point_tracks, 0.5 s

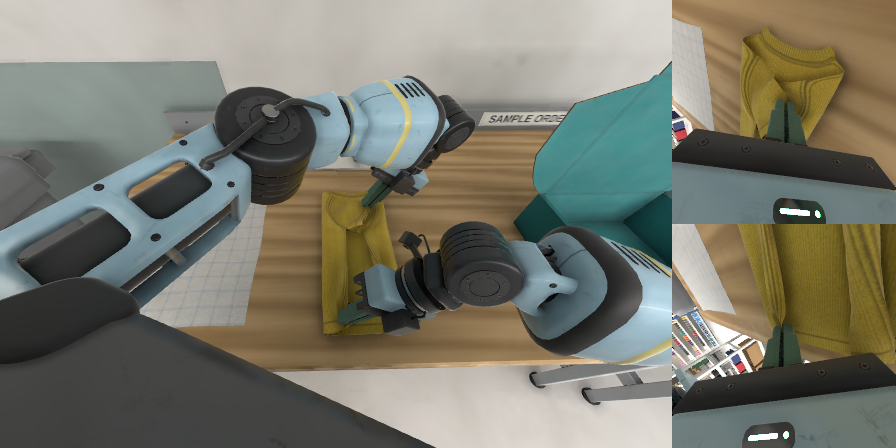R 19 149 372, -65 51 56, 76 39 53, 2. L 74 -50 525, -53 57 62, 84 31 44, 2. Base. Head 20 50. Camera 406, 0 -64 -77
0: (408.6, 289.4, 0.304)
1: (341.5, 314.5, 0.366)
2: (351.7, 316.9, 0.377)
10: (406.1, 161.9, 0.450)
11: (371.5, 202.6, 0.530)
12: (363.7, 199.1, 0.520)
base: (0.000, 0.000, 0.000)
head: (0.348, 0.871)

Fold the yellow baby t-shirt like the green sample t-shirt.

0: (410.9, 289.4, 0.304)
1: (343.7, 314.6, 0.366)
2: (353.2, 316.8, 0.377)
10: (407.4, 161.3, 0.450)
11: (373.0, 202.3, 0.530)
12: (365.7, 199.1, 0.520)
